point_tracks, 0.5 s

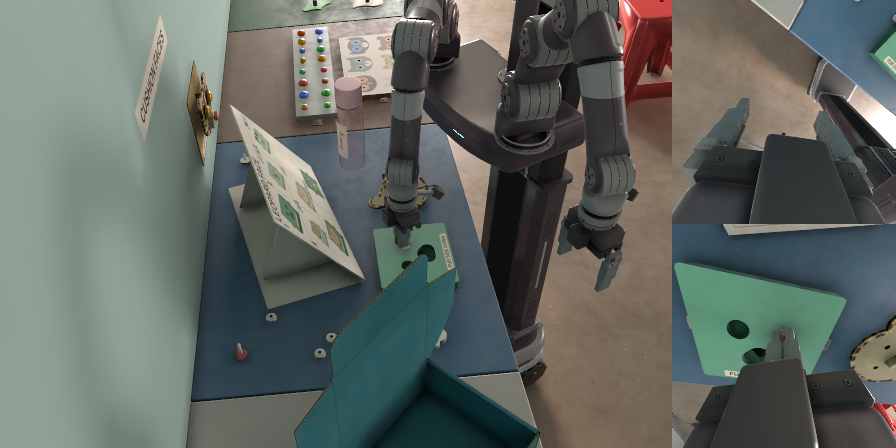R 161 40 1636, 7 71 70, -43 -61 66, 6. L 464 77 1258, 6 71 70, -44 -61 66, 94. Base. Camera 1229, -6 -71 -70
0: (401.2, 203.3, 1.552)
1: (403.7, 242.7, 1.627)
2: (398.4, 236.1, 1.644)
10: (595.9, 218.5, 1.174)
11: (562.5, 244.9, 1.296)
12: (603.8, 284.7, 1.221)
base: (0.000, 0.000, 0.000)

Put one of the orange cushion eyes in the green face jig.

0: (400.9, 203.3, 1.552)
1: (405.5, 245.3, 1.620)
2: (396.2, 233.6, 1.651)
10: (596.1, 218.5, 1.174)
11: (562.6, 244.9, 1.296)
12: (603.9, 284.6, 1.221)
